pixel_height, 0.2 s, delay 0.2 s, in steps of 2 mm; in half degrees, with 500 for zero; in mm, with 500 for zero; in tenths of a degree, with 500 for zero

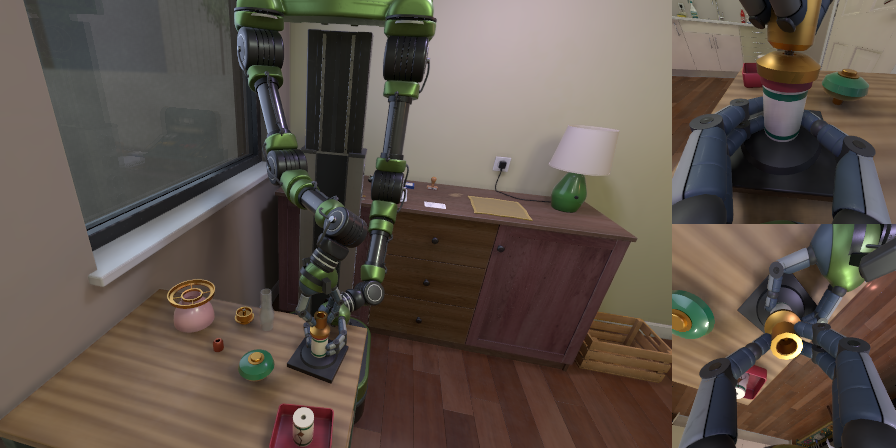R -7 530 630, 6 100 3, 86 -7 51, 21, tips 0 -19 145, 12 19 146, -12 19 146. L -4 620 634, -32 13 -94, -95 2 32, 33, tips 0 24 144, 12 -26 146, -12 -26 146. Base. Camera 1420, 2 41 91, 100 -6 0

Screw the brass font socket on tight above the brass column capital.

R319316445501608500485t500536479i500472486m500471486 L319346396503500500485t500480493i500518495m500517495 B500500500
